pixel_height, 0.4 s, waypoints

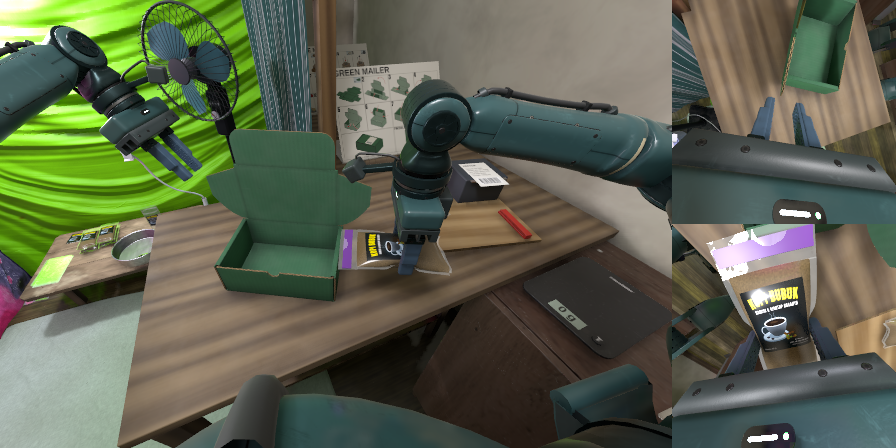R 107 303 283, 1 100 1, 6 -1 100, 65. L -280 243 436, 52 85 -5, -11 1 -99, 26. Base. Head -14 41. Camera 436, 0 66 75, 100 0 0

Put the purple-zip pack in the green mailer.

R339241121504505500499 L188168192
